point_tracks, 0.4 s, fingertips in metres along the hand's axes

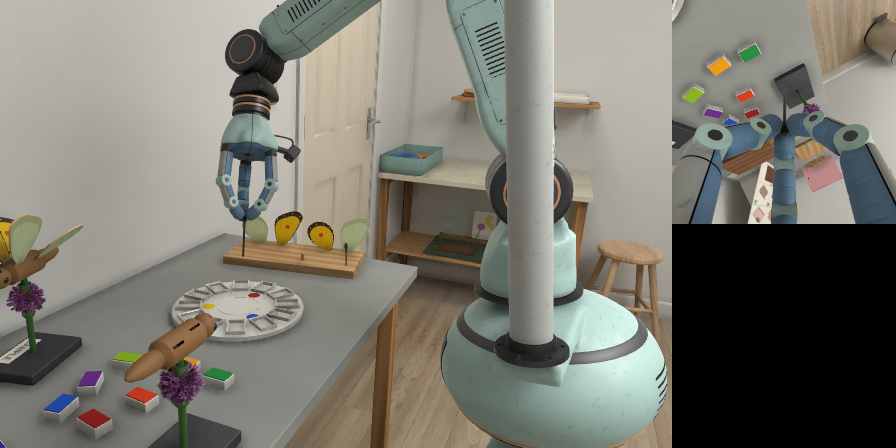R -141 -20 854, -4 98 -19, 25 -17 -95, 4, tips 0 -10 146, 10 6 146, -7 4 147. Base. Camera 1299, 4 -96 -29
0: (248.5, 135.6, 0.877)
1: (242.3, 211.5, 0.866)
2: (243.7, 208.5, 0.843)
3 thumb: (0.000, -0.010, 0.146)
4 index: (0.010, 0.006, 0.146)
5 middle: (-0.007, 0.004, 0.147)
base: (0.000, 0.000, 0.000)

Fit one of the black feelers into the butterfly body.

0: (219.8, 149.7, 0.788)
1: (208.4, 232.7, 0.763)
2: (212.3, 229.5, 0.745)
3 thumb: (0.000, -0.007, 0.144)
4 index: (0.003, 0.002, 0.142)
5 middle: (-0.001, 0.001, 0.143)
